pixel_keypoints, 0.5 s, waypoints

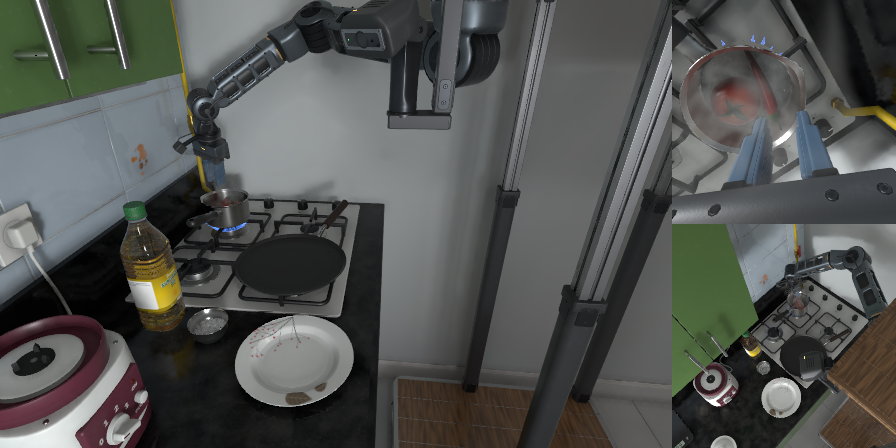R -355 -135 1138, -4 78 62, -84 -37 41, 26. Camera 1424, -2 -89 -46

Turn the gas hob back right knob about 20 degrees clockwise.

R380374500385432506382418514
